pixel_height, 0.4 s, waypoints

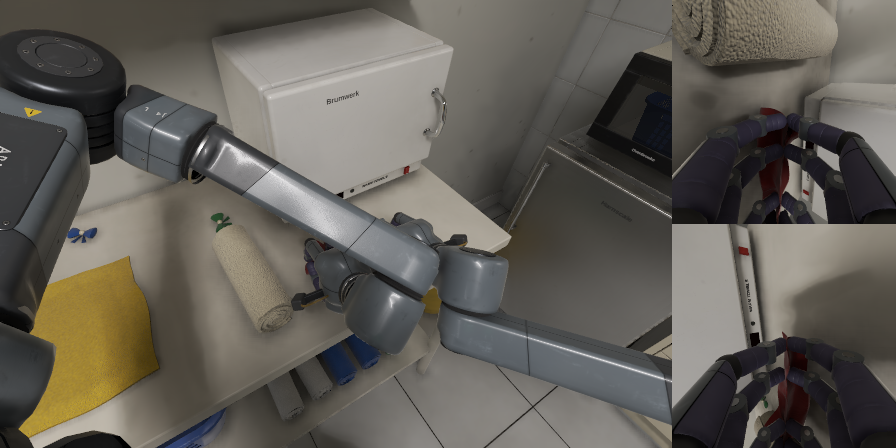R 97 545 468, -34 57 75, 23 82 -52, 0, tips 21 -3 175, 22 14 175, -22 12 175, -22 -6 175. L -29 544 411, -33 57 75, -23 -82 52, 0, tips 22 11 174, 22 -7 172, -22 -10 173, -22 9 173. Head 14 47. Camera 609, 0 73 68, 100 0 0

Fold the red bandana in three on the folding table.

R383236064500500500501t501522487i500467482m500470483r500531482 L320258065500500500500t500482491i500523488m500526486r500475487
